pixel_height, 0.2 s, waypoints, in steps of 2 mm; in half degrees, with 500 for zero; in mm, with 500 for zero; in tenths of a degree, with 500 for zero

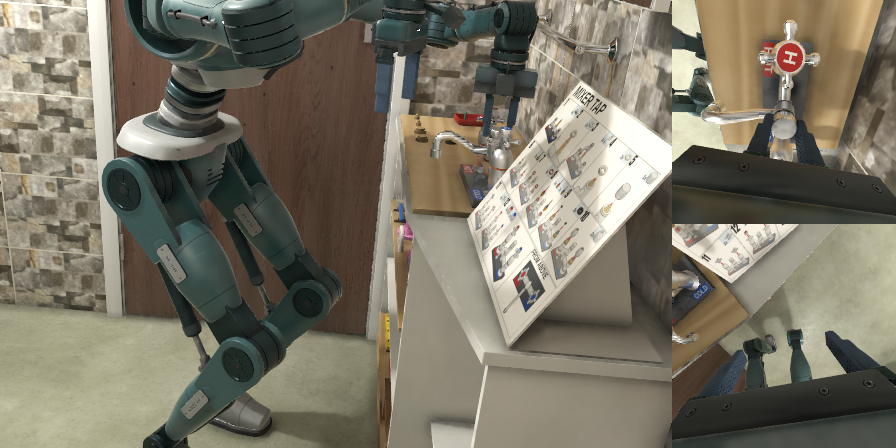R 111 235 1096, 0 100 0, -42 0 -91, 110. L 334 331 1309, 0 100 0, 98 0 -22, 31. Base. Camera 1204, 3 38 92, 100 -7 0

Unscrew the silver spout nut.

R395097484 L496130436499524499515 B500500500
